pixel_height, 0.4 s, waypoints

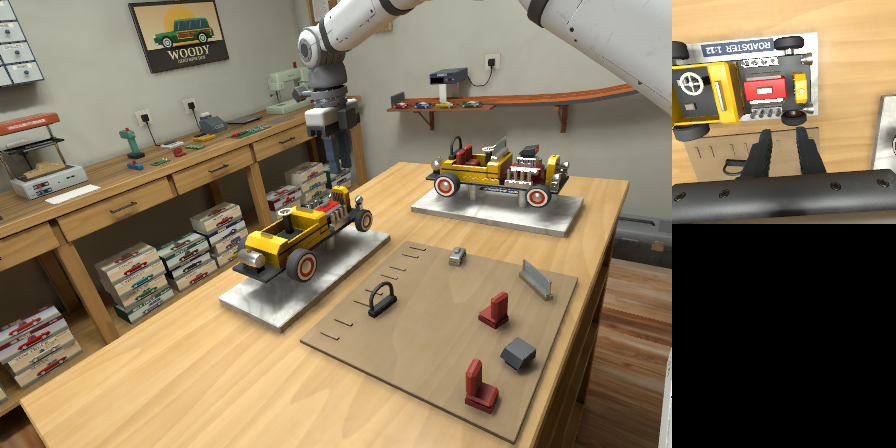R -28 243 778, 0 100 -1, 63 0 78, 26. Camera 451, -7 43 90, 99 15 0

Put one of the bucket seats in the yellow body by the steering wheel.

R372194197495499494519
